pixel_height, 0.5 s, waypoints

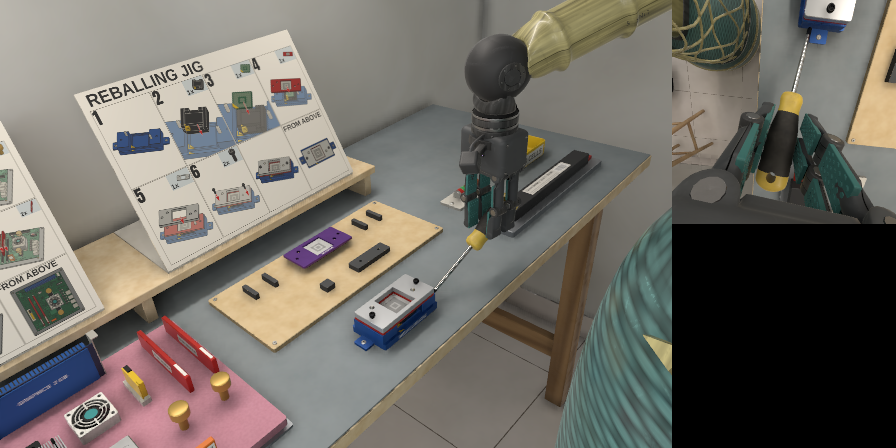R 194 468 737, 0 100 0, -57 0 82, 32. Camera 570, -5 53 85, 100 9 0

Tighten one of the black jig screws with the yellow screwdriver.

R456198162499500502490
